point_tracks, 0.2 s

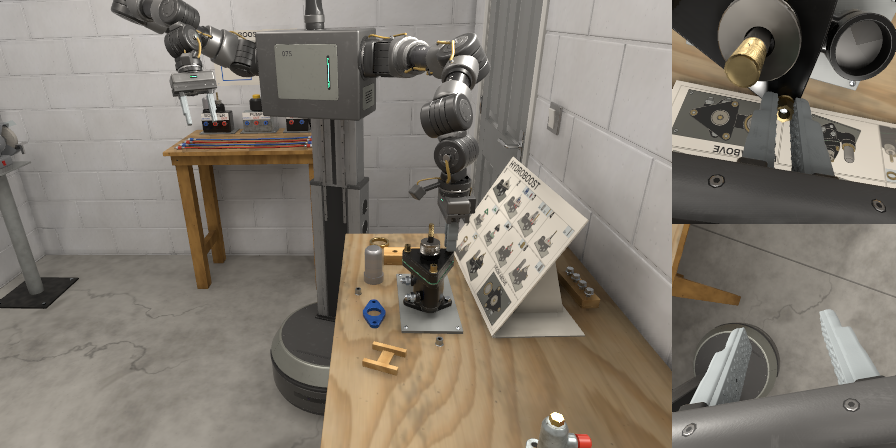R -358 -280 1258, 23 97 2, -88 22 -42, 56. L 256 44 1053, 4 91 41, 2 -41 91, 12. Base. Camera 630, -3 -91 -41
0: (190.2, 73.9, 1.255)
1: (214.8, 116.3, 1.274)
2: (186.4, 119.8, 1.242)
10: (452.8, 192.2, 1.004)
11: (448.0, 239.5, 1.068)
12: (450.9, 245.9, 1.039)
base: (0.000, 0.000, 0.000)

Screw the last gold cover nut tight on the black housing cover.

0: (190.0, 73.9, 1.255)
1: (214.6, 116.3, 1.274)
2: (186.2, 119.8, 1.242)
10: (452.3, 192.2, 1.005)
11: (446.9, 238.0, 1.075)
12: (451.0, 247.4, 1.032)
